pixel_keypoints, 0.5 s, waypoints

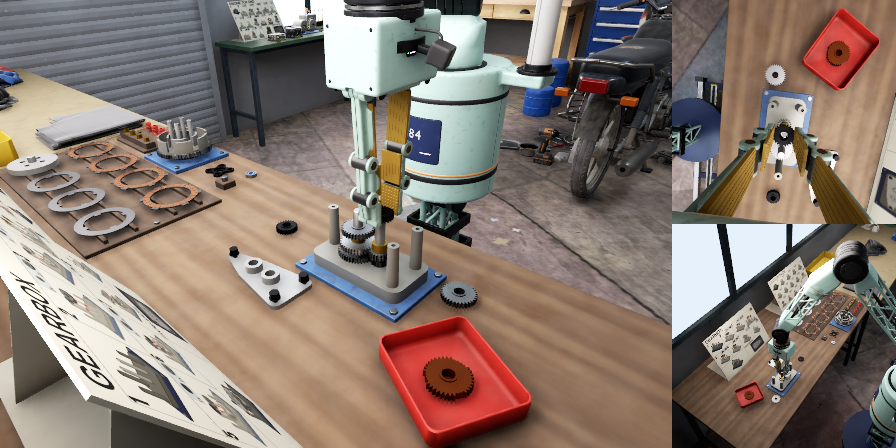R 62 -30 630, 4 86 51, -69 39 -61, 34. Base. Camera 1245, -3 -86 -50

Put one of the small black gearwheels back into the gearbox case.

R545371523547487505539496538 B500500500
